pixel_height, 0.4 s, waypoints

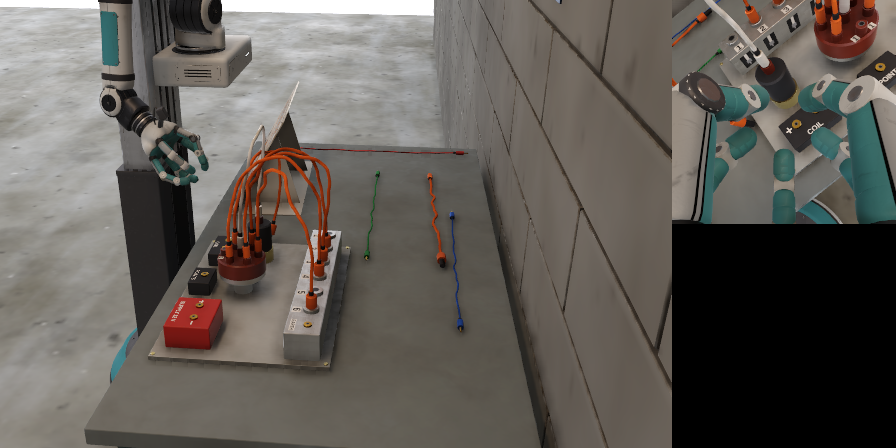R -328 625 1624, 74 54 -40, -58 81 3, 46, tips 0 -31 146, 29 -9 146, 18 25 147, -18 25 147, -29 -9 147. Base. Camera 832, 0 42 91, 100 0 0

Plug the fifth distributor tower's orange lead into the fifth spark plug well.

R201167203538531482501t500500500i500500500m500500500r500499500l500500500 B500500500
